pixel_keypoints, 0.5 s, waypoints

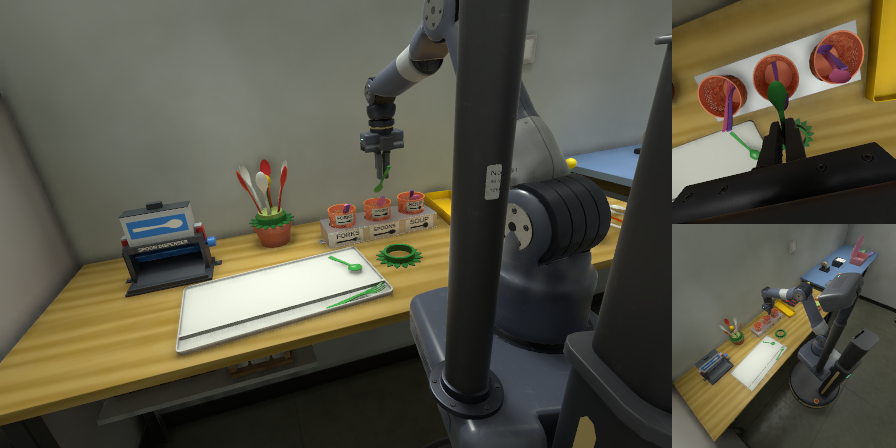R 133 -142 982, 8 91 42, 96 -18 20, 8. Base. Camera 468, -9 -91 -39

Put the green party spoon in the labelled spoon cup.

R539378558537442535548439537 B500500500
